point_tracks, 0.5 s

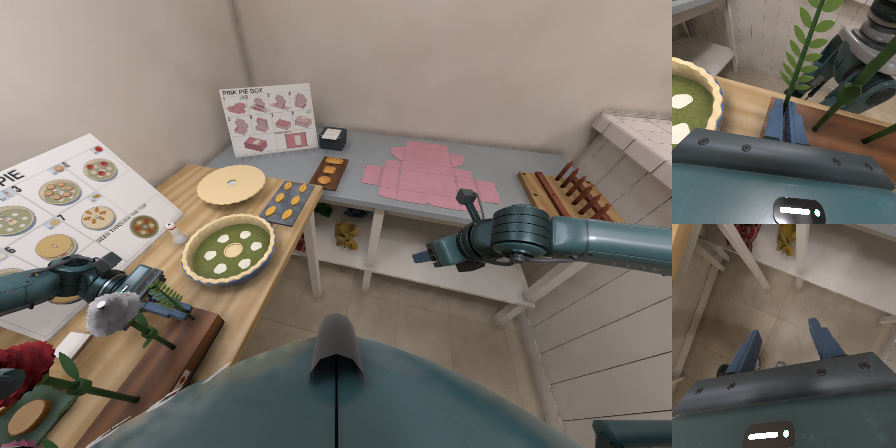R 217 66 512, -17 26 95, 94 -25 24, 66. L -311 178 461, 91 38 15, -19 71 -68, 5. Base. Head 0 46. Camera 533, 0 -70 -72
0: (470.6, 242.7, 0.398)
1: (414.9, 257.7, 0.501)
2: (446.9, 247.0, 0.522)
10: (119.7, 290.7, 0.443)
11: (177.9, 316.9, 0.452)
12: (186.0, 304.7, 0.469)
base: (0.000, 0.000, 0.000)
head: (0.001, 0.801)

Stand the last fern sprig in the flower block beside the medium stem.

0: (470.5, 242.7, 0.398)
1: (414.8, 257.7, 0.501)
2: (446.9, 247.0, 0.522)
10: (124.7, 294.7, 0.453)
11: (179.1, 323.9, 0.457)
12: (191.4, 304.8, 0.485)
